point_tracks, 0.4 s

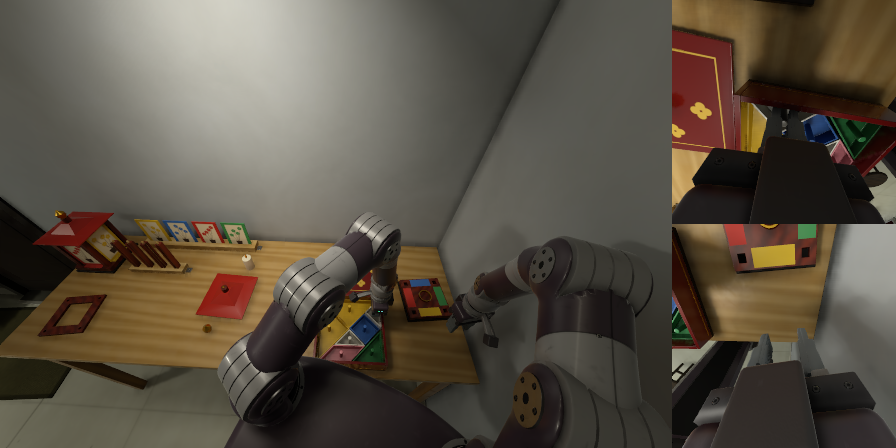R 371 309 714, 0 70 71, 99 -12 11, 38. L 144 316 853, 0 70 71, -4 71 -70, 11. Base. Camera 894, 0 -70 -71
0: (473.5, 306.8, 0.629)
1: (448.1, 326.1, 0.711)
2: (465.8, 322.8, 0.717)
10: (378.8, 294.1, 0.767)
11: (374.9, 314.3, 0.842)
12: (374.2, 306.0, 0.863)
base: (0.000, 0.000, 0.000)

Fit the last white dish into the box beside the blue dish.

0: (473.5, 306.9, 0.628)
1: (448.1, 326.1, 0.711)
2: (465.8, 322.9, 0.717)
10: (378.2, 296.5, 0.777)
11: (374.3, 314.7, 0.856)
12: (373.9, 309.3, 0.870)
